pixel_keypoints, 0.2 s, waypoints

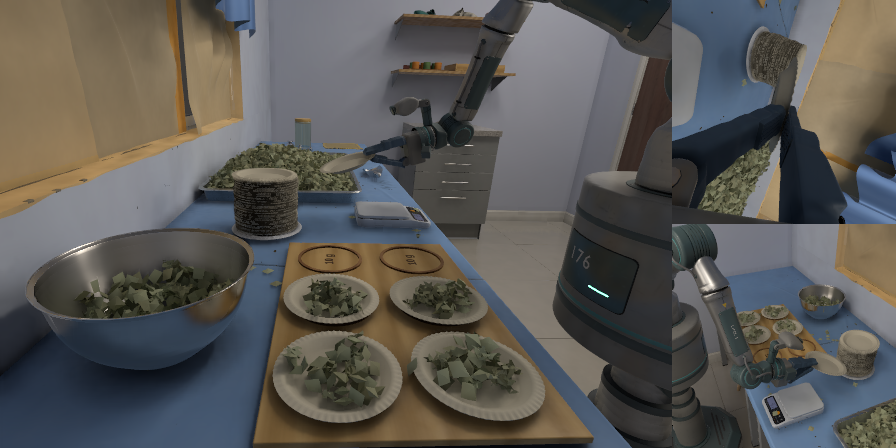R 88 -186 998, -95 29 -9, -23 -90 -37, 1. Base. Camera 342, 3 -94 -33

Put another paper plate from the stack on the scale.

R593394501550413510549407513 B500500500
